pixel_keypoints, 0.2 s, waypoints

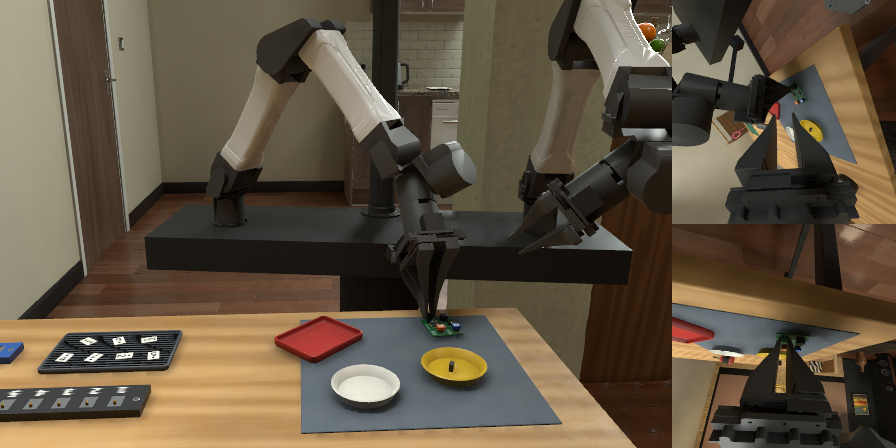R 134 126 850, 12 90 -41, 98 -4 19, 9. L 257 25 811, -74 60 31, 59 80 -14, 22. Camera 379, 0 -96 -28

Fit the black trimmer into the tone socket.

R576501496584613497596612495 L757446500691543500673507500
